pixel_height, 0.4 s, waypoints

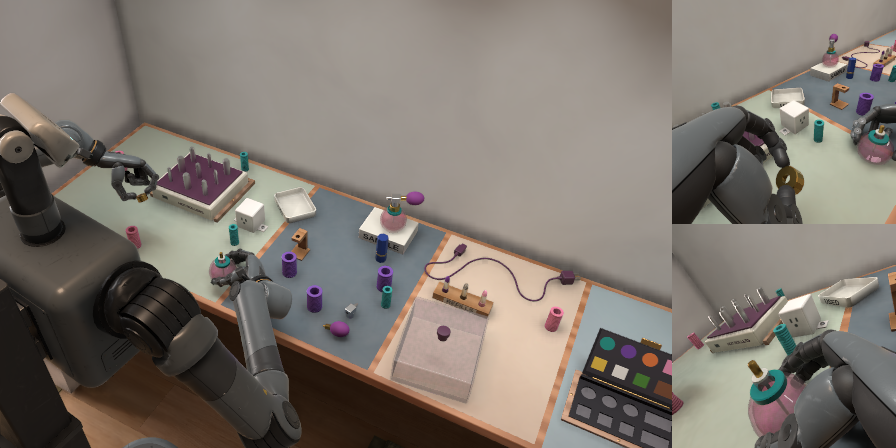R -244 1199 1106, -84 46 30, 35 1 94, 62, tips 17 7 124, 27 85 125, 6 86 125, -13 40 62. L -449 1071 1229, 33 86 -40, -78 0 -62, 10, tips 17 -27 108, 25 -62 109, 6 -45 64, -14 -43 56. Base. Camera 1230, 2 68 73, 100 -3 0

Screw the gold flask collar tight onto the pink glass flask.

R224269031500500500485t501519499i499490500m500490499r500500497 L163203148513531508490t502489495i499512494m500500500r500500500 B500500500
